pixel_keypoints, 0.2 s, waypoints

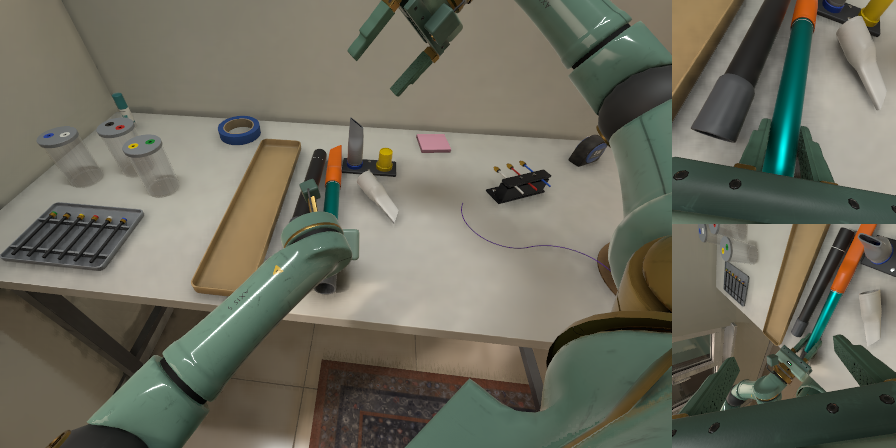R 68 -236 495, -65 63 43, 63 12 77, 110. L -14 33 612, 5 2 100, 100 1 -5, 31. Camera 488, 0 -68 -73

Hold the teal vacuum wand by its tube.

R605159500519232500564295500 L486521475497517482486517479
